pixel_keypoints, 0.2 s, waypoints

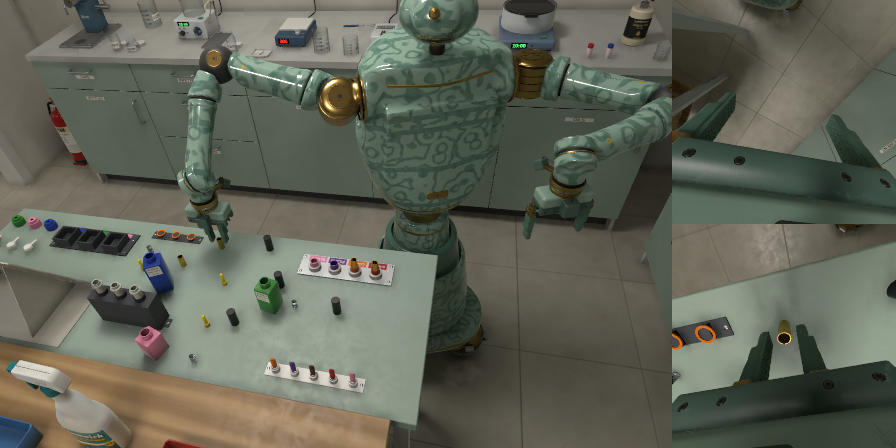R -327 38 1322, 9 71 70, 97 10 -23, 30. L 504 12 1103, 9 72 69, 99 -15 2, 110. Base. Camera 952, -9 -72 -69

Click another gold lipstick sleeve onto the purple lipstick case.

R372475505379521503388523507 L726447500 B500500500
